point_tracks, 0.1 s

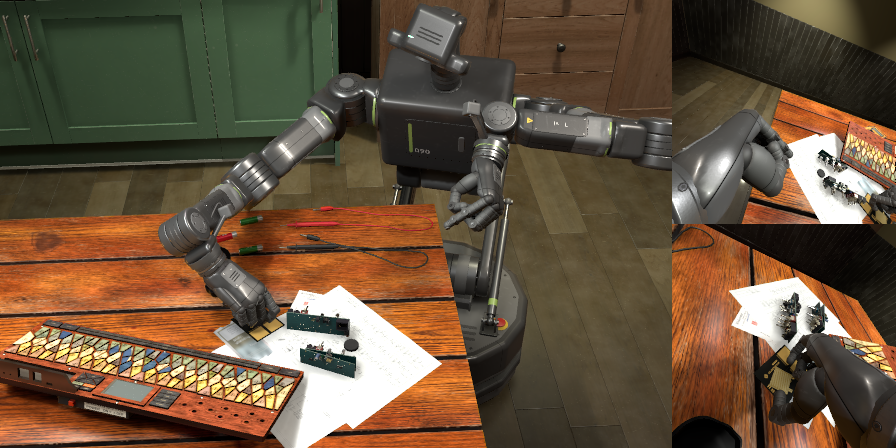R -160 176 1596, 6 73 68, 88 29 -38, 27, tips 16 18 106, 16 76 108, 6 44 74, -9 40 65, -21 39 59. L 205 0 1499, -71 70 7, -47 -55 70, 0, tips 21 -44 80, 17 -47 124, 6 -44 74, -10 -40 66, -22 -38 60. Camera 1142, -2 -78 -63
0: (242.6, 272.3, 1.514)
1: (240.8, 311.4, 1.605)
2: (261.4, 319.5, 1.588)
3: (0.016, 0.018, 0.106)
4: (0.016, 0.076, 0.108)
5: (0.006, 0.044, 0.074)
6: (-0.009, 0.040, 0.065)
7: (-0.021, 0.039, 0.059)
10: (498.0, 176.0, 1.490)
11: (446.2, 219.9, 1.506)
12: (452.4, 226.0, 1.492)
13: (0.021, -0.044, 0.080)
14: (0.017, -0.047, 0.124)
15: (0.006, -0.044, 0.074)
16: (-0.010, -0.040, 0.066)
17: (-0.022, -0.038, 0.060)

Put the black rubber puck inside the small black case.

0: (241.3, 260.1, 1.494)
1: (239.4, 300.3, 1.585)
2: (260.5, 308.4, 1.567)
3: (0.016, 0.017, 0.106)
7: (-0.021, 0.039, 0.060)
10: (498.0, 176.0, 1.490)
11: (446.2, 219.9, 1.506)
12: (452.5, 226.0, 1.492)
13: (0.021, -0.044, 0.081)
14: (0.018, -0.048, 0.125)
